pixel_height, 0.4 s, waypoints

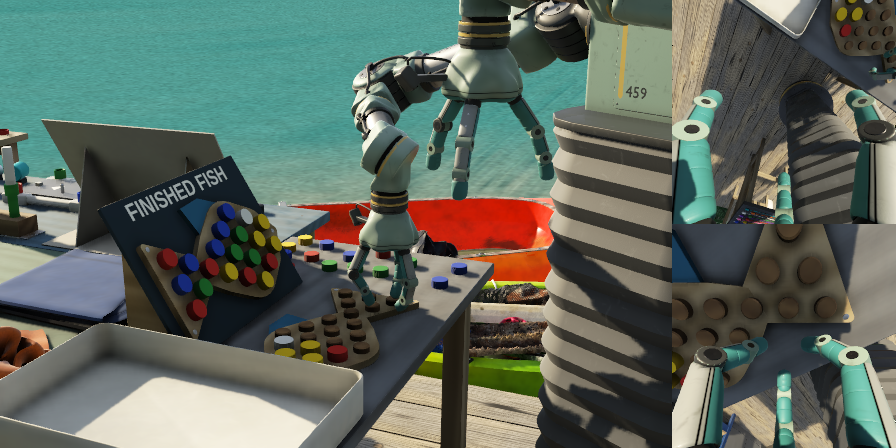R 79 547 1357, 0 100 1, 100 0 9, 44, tips 0 -30 147, 27 15 147, -26 15 147. L 169 260 1041, 0 100 0, -58 0 81, 142, tips 0 82 147, 71 -41 147, -71 -41 147. Base. Camera 601, 0 30 95, 100 1 0

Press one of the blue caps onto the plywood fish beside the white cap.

R430270043500500500501t500500500i500500500m500500500 L478171340 B500500500
